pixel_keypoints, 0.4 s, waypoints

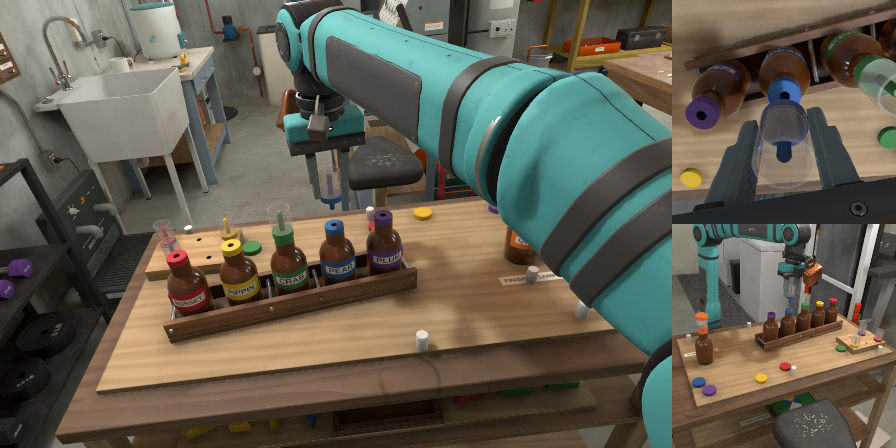R -9 -58 664, 8 83 56, -97 18 -13, 34. Camera 553, -8 -82 -56

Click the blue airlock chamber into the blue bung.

R487349514507452511481460513
